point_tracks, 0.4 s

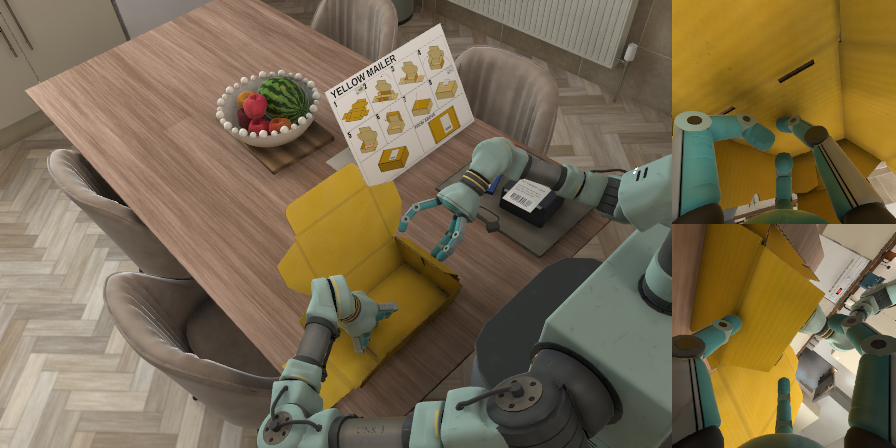R 197 44 1245, -60 80 4, -45 -30 -84, 108, tips 0 -61 147, 54 31 147, -55 32 146. L 82 220 1275, 39 35 85, -68 -52 52, 11, tips 0 -2 145, 17 -10 109, -16 -10 108. Base. Camera 1127, -9 -65 -75
0: (460.5, 199.2, 1.241)
1: (435.4, 251.2, 1.299)
2: (416.8, 235.2, 1.191)
3: (0.000, -0.061, 0.147)
4: (0.054, 0.031, 0.147)
5: (-0.055, 0.032, 0.146)
10: (352.4, 310.7, 1.173)
11: (367.3, 318.2, 1.283)
12: (377.3, 326.6, 1.267)
13: (0.000, -0.002, 0.145)
14: (0.017, -0.010, 0.109)
15: (-0.016, -0.010, 0.108)
base: (0.000, 0.000, 0.000)

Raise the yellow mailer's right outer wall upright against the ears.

0: (460.3, 200.1, 1.245)
1: (433.9, 250.7, 1.294)
2: (418.5, 237.4, 1.204)
3: (0.000, -0.051, 0.146)
4: (0.044, 0.025, 0.147)
5: (-0.043, 0.025, 0.146)
10: (353.9, 315.4, 1.185)
11: (366.0, 320.9, 1.299)
12: (381.0, 333.7, 1.274)
13: (0.000, 0.026, 0.156)
14: (0.016, -0.010, 0.108)
